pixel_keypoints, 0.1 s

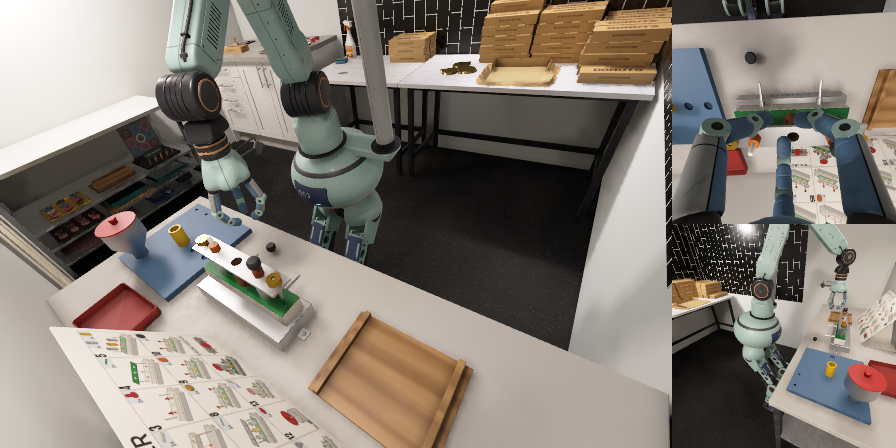R -197 -21 660, 16 74 65, 36 57 -74, 28, tips 0 -24 145, 18 11 145, -19 10 144. Base. Camera 1397, -17 -74 -65

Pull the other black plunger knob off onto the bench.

R383422414405487432409511416t500496501i504503502m495503502
